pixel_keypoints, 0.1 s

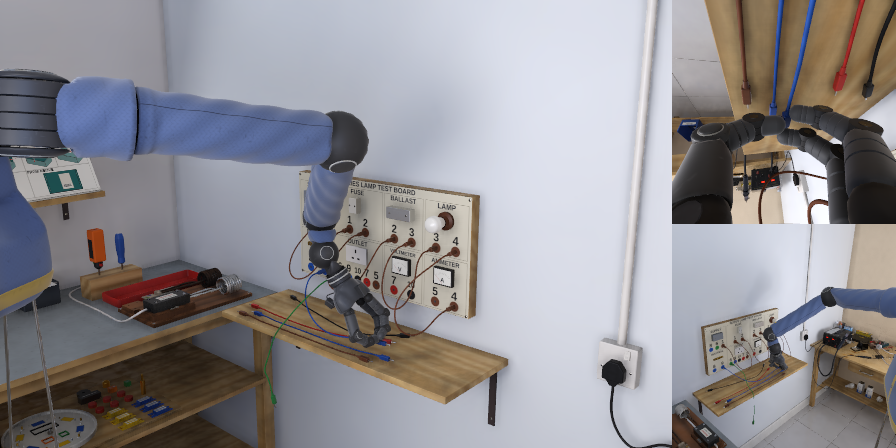R 109 298 1782, 53 85 4, 56 -39 73, 0, tips 0 -10 159, 15 16 162, -15 2 158. Base. Camera 1577, -1 -97 -24

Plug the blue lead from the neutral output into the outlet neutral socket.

R517614502538677500544668503t500506496i500491495m500499499 B500500500
